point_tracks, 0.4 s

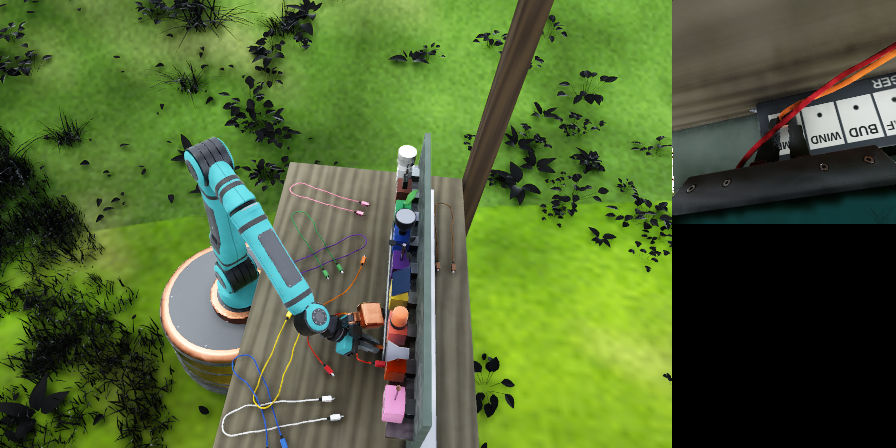R 116 367 1421, 83 43 37, 12 -77 63, 13. Base. Camera 2198, 2 -64 -77
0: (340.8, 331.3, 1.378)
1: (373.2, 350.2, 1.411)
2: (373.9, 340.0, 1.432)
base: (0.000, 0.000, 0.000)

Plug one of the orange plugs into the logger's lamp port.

0: (340.7, 331.4, 1.377)
1: (372.9, 352.6, 1.406)
2: (374.0, 337.8, 1.436)
